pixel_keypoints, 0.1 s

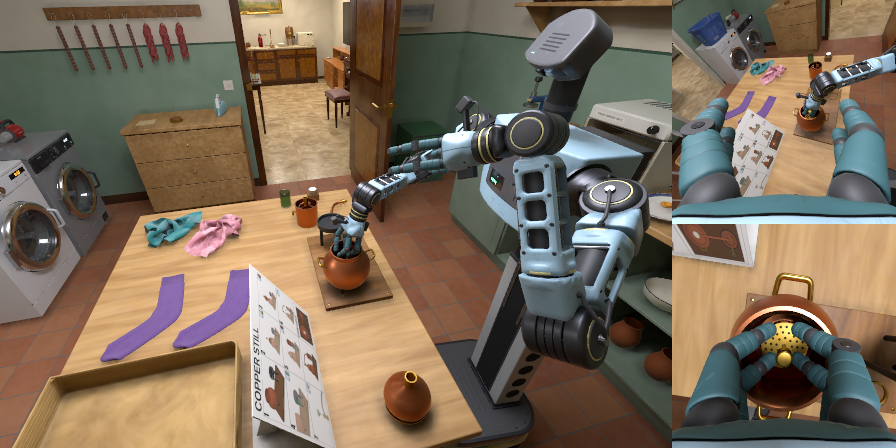R 23 94 1093, -35 85 39, -39 -51 77, 14, tips 19 -15 131, 19 15 131, -19 15 129, -19 -15 129. L 166 -127 646, -59 2 81, 80 -8 59, 112, tips 19 66 131, 19 -66 131, -19 -66 131, -19 66 131. Base. Camera 867, -2 -82 -57

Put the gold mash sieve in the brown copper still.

R519499506509549502504538509t500499500i500500500m500489495r500511495 L635387500599407500558404500
